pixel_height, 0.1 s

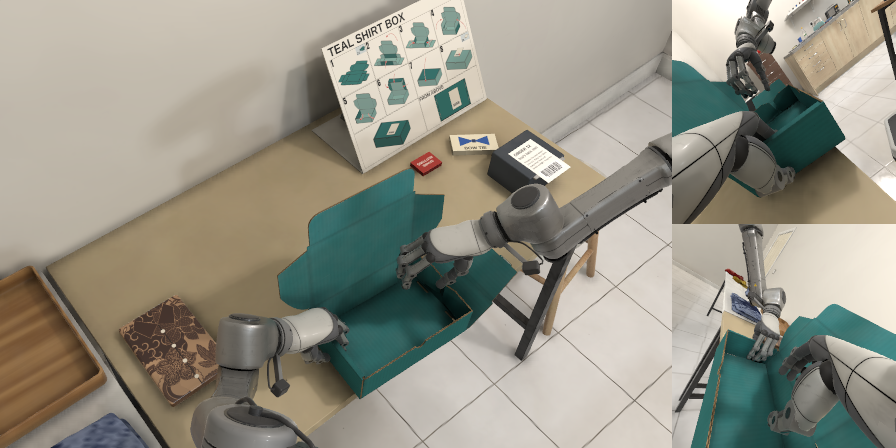R 169 1022 718, -34 94 -3, -94 -34 -10, 55, tips 13 15 134, 25 87 135, 7 86 135, -11 87 131. L -4 1116 624, 20 97 14, -80 24 -55, 6, tips 17 -42 133, 25 -63 136, 7 -65 135, -11 -64 131. Base. Camera 1148, 1 77 64, 100 -1 0

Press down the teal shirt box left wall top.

R411288129501519504501t500500500i500500500m500500500r500499500 L328352031500500500494t496492497i499505498m500501499r500502499 B500500500
